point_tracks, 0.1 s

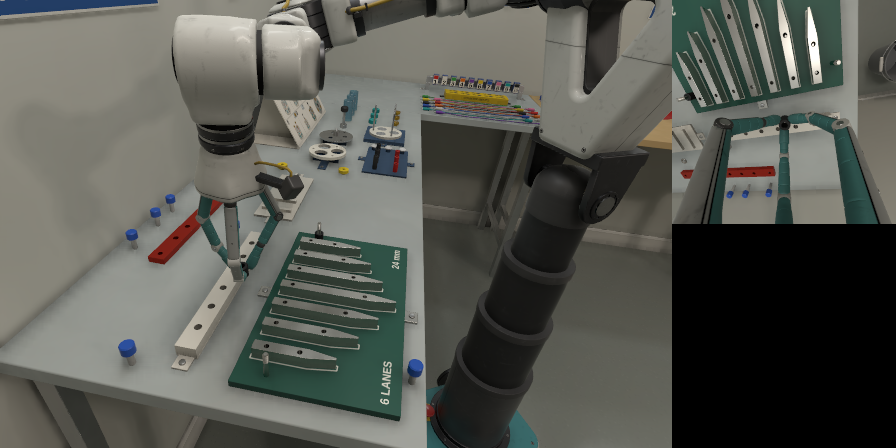R -137 62 564, -8 75 65, -80 34 -49, 12, tips 0 -12 198, 12 7 198, -10 6 198. Base. Camera 473, 7 -84 -54
0: (233.5, 200.3, 0.485)
1: (251.1, 261.4, 0.571)
2: (230.9, 270.1, 0.556)
3: (0.000, -0.012, 0.198)
4: (0.012, 0.007, 0.198)
5: (-0.010, 0.006, 0.198)
base: (0.000, 0.000, 0.000)

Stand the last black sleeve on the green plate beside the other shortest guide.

0: (244.8, 232.7, 0.429)
1: (261.0, 297.3, 0.512)
2: (246.2, 302.2, 0.505)
3: (0.000, -0.002, 0.195)
4: (-0.005, -0.002, 0.192)
5: (0.006, 0.000, 0.192)
